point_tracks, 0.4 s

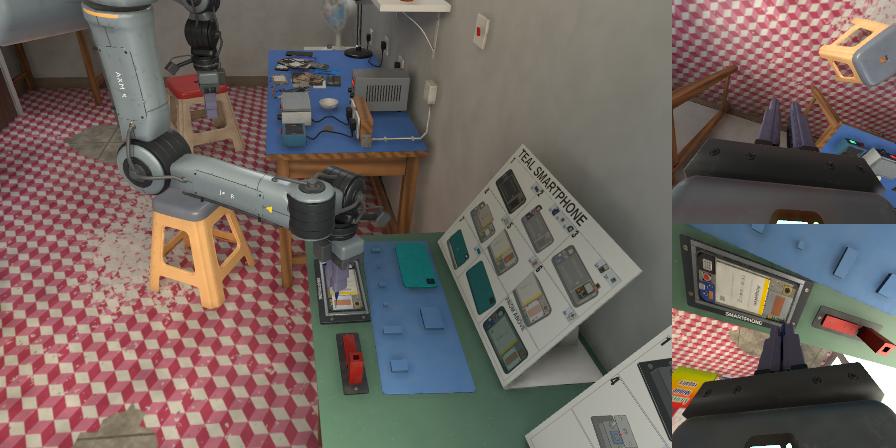R 2 112 942, -2 81 58, 56 49 -67, 7. L -339 -305 1328, -3 82 57, -31 -55 77, 15. Base. Camera 721, 3 -82 -58
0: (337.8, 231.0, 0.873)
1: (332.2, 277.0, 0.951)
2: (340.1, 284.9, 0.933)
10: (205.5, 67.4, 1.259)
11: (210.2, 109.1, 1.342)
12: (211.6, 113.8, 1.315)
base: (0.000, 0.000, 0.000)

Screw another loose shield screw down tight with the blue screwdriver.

0: (336.4, 233.7, 0.876)
1: (334.0, 279.7, 0.954)
2: (334.9, 286.7, 0.937)
10: (205.1, 67.4, 1.260)
11: (209.8, 109.0, 1.342)
12: (211.2, 113.8, 1.315)
